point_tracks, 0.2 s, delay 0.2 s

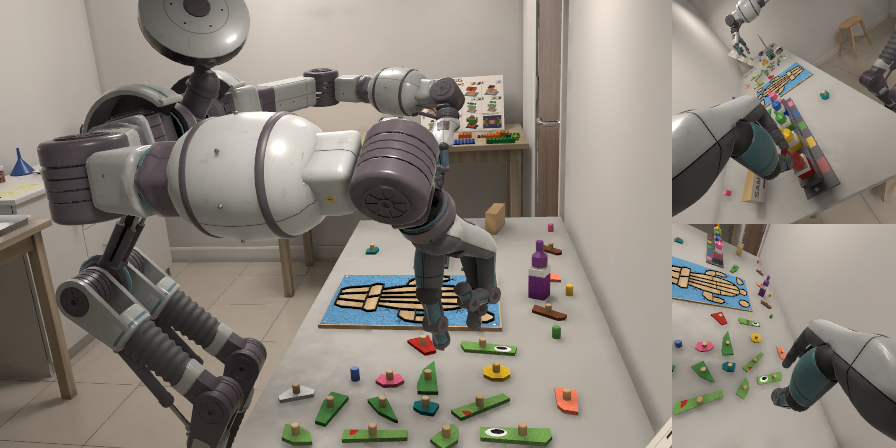R 153 125 803, 8 95 29, 76 -25 60, 25, tips 21 26 154, 23 89 155, 9 54 93. L 291 -125 1787, 8 97 22, 22 -23 95, 1, tips 22 -43 153, 25 -72 154, 9 -55 79. Base. Camera 557, -8 -95 -29
0: (454.6, 232.3, 0.768)
1: (445.6, 329.7, 0.789)
2: (469.0, 317.2, 0.816)
3: (0.021, 0.026, 0.154)
4: (0.023, 0.089, 0.155)
5: (0.009, 0.054, 0.093)
10: (437.9, 134.7, 1.761)
11: (439.9, 177.4, 1.797)
12: (439.5, 178.6, 1.777)
13: (0.022, -0.043, 0.153)
14: (0.025, -0.072, 0.154)
15: (0.009, -0.055, 0.079)
base: (0.000, 0.000, 0.000)

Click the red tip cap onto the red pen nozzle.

0: (454.5, 232.2, 0.768)
1: (445.6, 329.6, 0.789)
2: (469.0, 317.2, 0.816)
3: (0.021, 0.026, 0.153)
10: (437.9, 135.8, 1.762)
11: (439.9, 178.4, 1.797)
12: (439.5, 179.5, 1.778)
13: (0.026, -0.071, 0.142)
14: (0.029, -0.045, 0.143)
15: (0.009, -0.055, 0.080)
